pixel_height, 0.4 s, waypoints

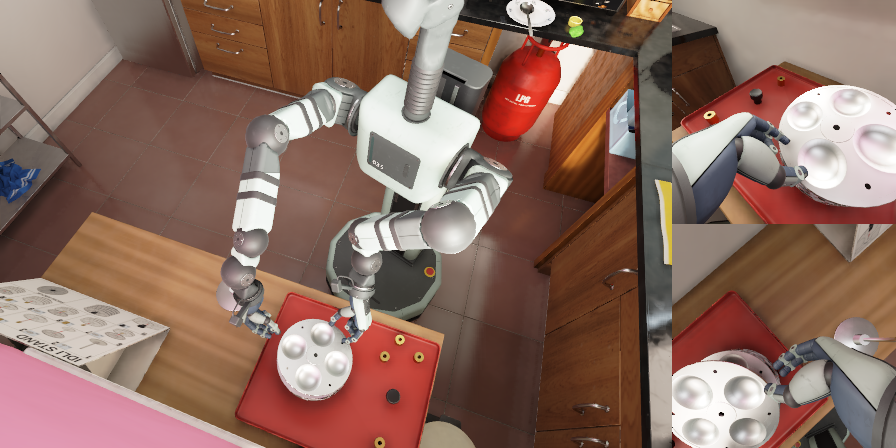R -146 923 235, 67 62 -41, -64 76 9, 20, tips 13 23 104, 20 56 105, 5 56 105, -9 34 56. L 11 960 245, -66 71 -27, -62 -30 73, 24, tips 13 -14 104, 13 -64 105, 5 -37 62, -8 -34 56. Base. Camera 1049, 0 87 49, 100 0 0

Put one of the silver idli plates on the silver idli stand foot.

R280339106500499497501t500501500i500500500m500499500r500500500 L338331089500500500501t500500500i500498500m500500500r500500501 B500500500
